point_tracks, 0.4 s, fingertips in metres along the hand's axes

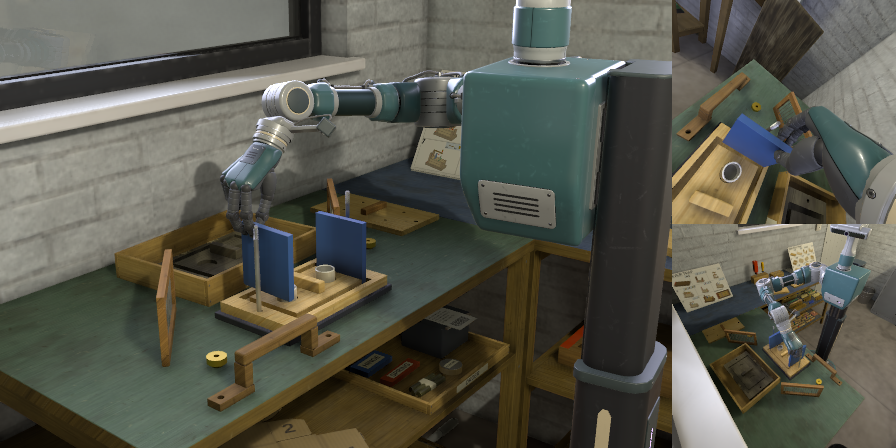R -138 5 1402, -2 94 33, -61 25 -75, 7, tips 15 37 124, 24 59 125, 5 58 125, -10 43 56, -22 42 51. Base. Camera 1486, -1 -94 -33
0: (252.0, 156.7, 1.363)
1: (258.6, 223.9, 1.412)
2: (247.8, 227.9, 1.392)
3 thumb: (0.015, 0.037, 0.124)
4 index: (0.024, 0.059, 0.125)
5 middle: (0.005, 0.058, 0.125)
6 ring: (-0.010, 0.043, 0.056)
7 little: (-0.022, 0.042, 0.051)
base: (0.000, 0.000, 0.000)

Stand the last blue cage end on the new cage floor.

0: (252.1, 163.5, 1.366)
1: (257.2, 230.8, 1.413)
2: (249.1, 233.9, 1.398)
3 thumb: (0.017, 0.063, 0.112)
4 index: (0.021, 0.045, 0.119)
5 middle: (0.005, 0.045, 0.118)
6 ring: (-0.011, 0.042, 0.056)
7 little: (-0.021, 0.041, 0.052)
